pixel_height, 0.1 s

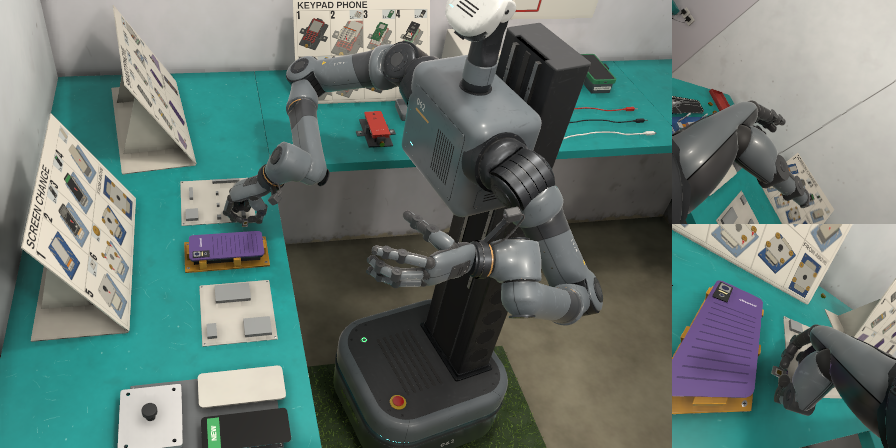R -135 1140 1224, 3 100 -1, -97 3 26, 1, tips 17 33 107, 25 58 109, 6 45 65, -13 42 58. L 155 784 824, -86 -10 50, 50 1 87, 96, tips 17 13 122, 29 -106 124, 6 -107 125, -18 -107 121. Base. Camera 1164, 5 68 73, 100 -7 0

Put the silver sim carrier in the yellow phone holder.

R243212026499484500499t501504499i500497498m500500500r500499500 L393235380 B500500500
